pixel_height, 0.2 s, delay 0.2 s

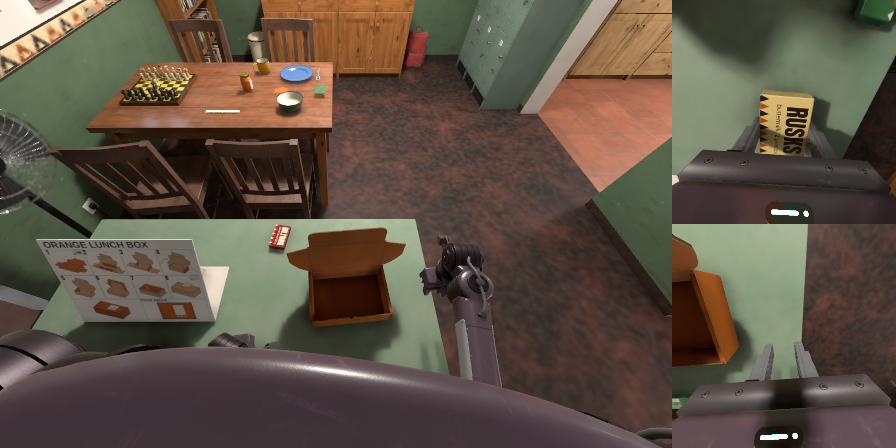R 285 724 259, 0 100 0, 100 0 9, 30. L -243 833 82, 0 100 0, 12 0 -99, 61. Base. Camera 850, 0 83 56, 100 0 0

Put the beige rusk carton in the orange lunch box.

R432290127 L261344082500502500494 B500500500
